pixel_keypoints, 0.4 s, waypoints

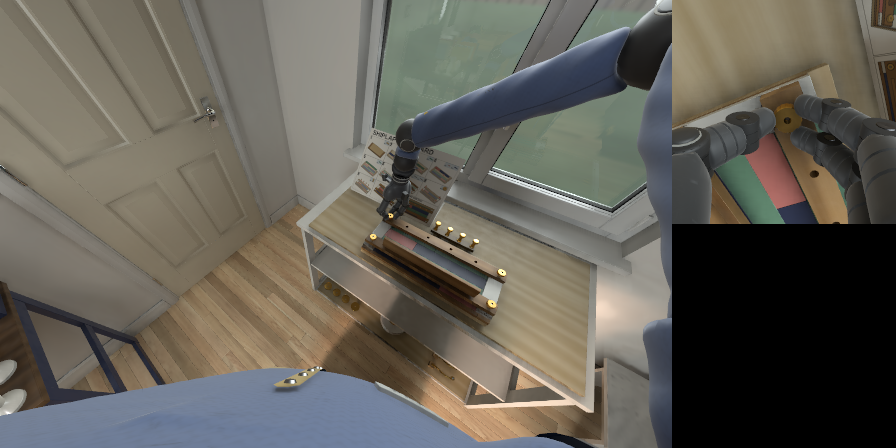R 225 -40 926, 0 64 77, 89 -34 29, 14, tips 0 -19 176, 15 18 178, -15 17 178. Base. Camera 1515, 0 -64 -76

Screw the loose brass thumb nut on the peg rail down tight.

R559451501551482509555484494t500511495i500490496m500494497 B500500500
